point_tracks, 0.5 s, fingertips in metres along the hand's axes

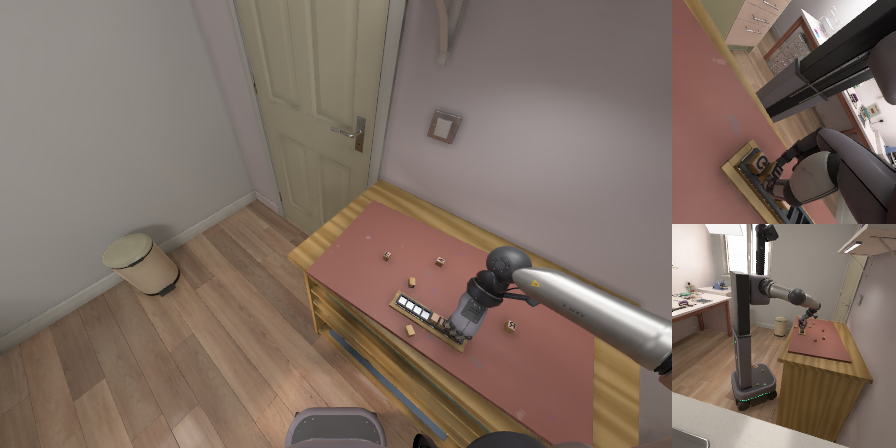R 278 242 548, 0 53 85, -59 69 -42, 9, tips 13 24 104, 13 54 106, 6 37 57, -8 35 50. Base. Head 0 48. Camera 1489, 0 -67 -74
0: (481.3, 317.3, 0.446)
1: (456.6, 321.5, 0.554)
2: (451.9, 332.3, 0.542)
3 thumb: (0.013, 0.024, 0.104)
4 index: (0.013, 0.054, 0.106)
5 middle: (0.006, 0.037, 0.057)
6 ring: (-0.008, 0.035, 0.050)
base: (0.000, 0.000, 0.000)
head: (0.000, 0.837)

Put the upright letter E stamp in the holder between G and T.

0: (481.0, 317.6, 0.447)
1: (456.1, 322.1, 0.555)
2: (451.8, 332.0, 0.544)
3 thumb: (0.013, 0.026, 0.104)
4 index: (0.013, 0.052, 0.105)
5 middle: (0.006, 0.037, 0.060)
6 ring: (-0.008, 0.035, 0.053)
